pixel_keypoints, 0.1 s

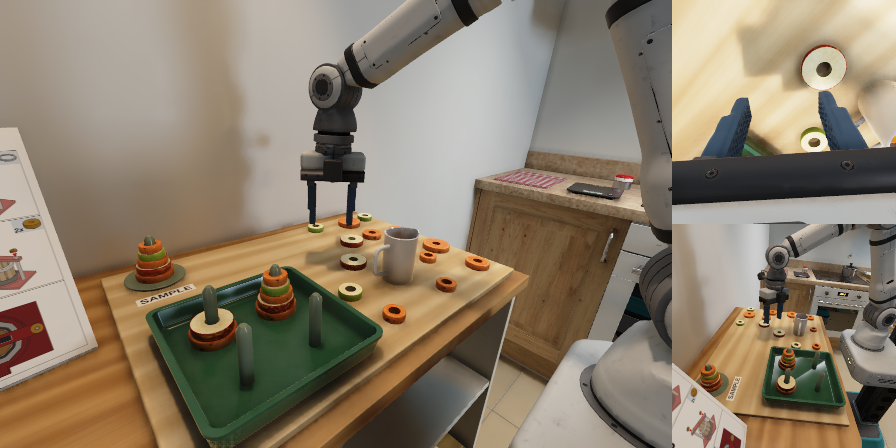R -9 -12 599, -4 94 33, 100 3 3, 57. Base. Camera 306, 4 -94 -34

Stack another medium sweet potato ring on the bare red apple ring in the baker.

R511400582490488578527490577 B500500500
